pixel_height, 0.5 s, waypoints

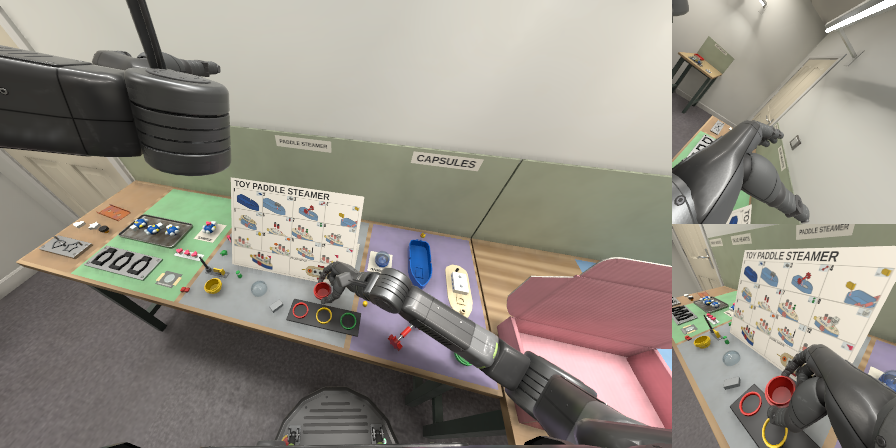R -35 579 309, -61 79 -11, -18 0 98, 30, tips 15 15 124, 15 74 125, 6 46 63, -10 42 56, -22 42 51. L -238 78 389, -4 9 100, 100 6 3, 96, tips 15 12 123, 21 -106 124, 4 -106 125, -13 -107 122, -28 -104 102. Base. Head -1 46. Camera 677, 0 72 69, 100 0 0

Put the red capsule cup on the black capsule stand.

R307293083500488501485t500512498i501488498m500500500r500500500l501500500 L168065600
